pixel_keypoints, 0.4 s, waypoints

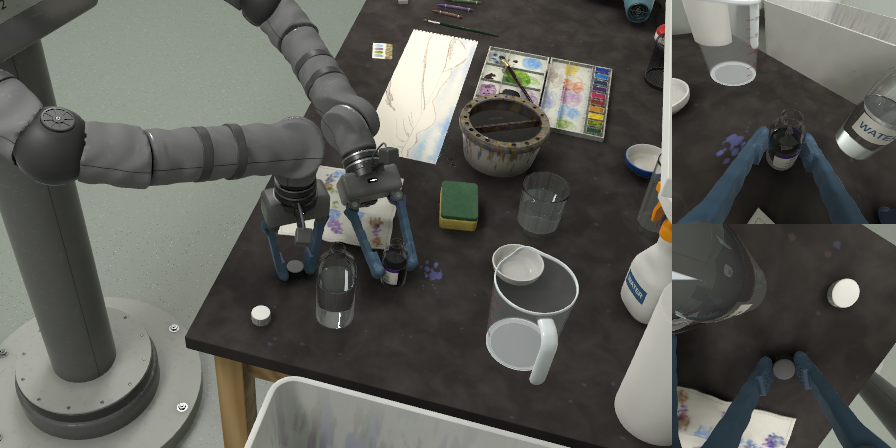R -67 69 1399, -3 72 69, -95 20 -26, 28. L 94 66 1385, 28 94 -21, -94 22 -27, 40. Camera 1042, 3 -72 -70

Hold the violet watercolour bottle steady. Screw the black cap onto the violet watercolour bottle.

R459481500464558497453562502 L535457500542564501570553499
